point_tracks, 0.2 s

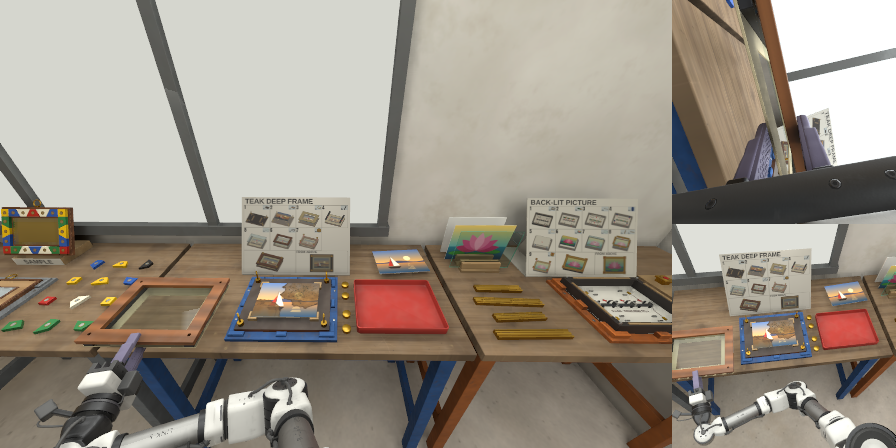R -484 291 574, -16 -52 84, 0 -85 -53, 29. Base. Camera 628, 0 -86 -51
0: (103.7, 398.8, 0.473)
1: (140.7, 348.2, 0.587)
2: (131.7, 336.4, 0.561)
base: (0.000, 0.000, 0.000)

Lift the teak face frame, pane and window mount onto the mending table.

0: (108.9, 405.3, 0.485)
1: (142.8, 352.5, 0.595)
2: (136.1, 344.3, 0.575)
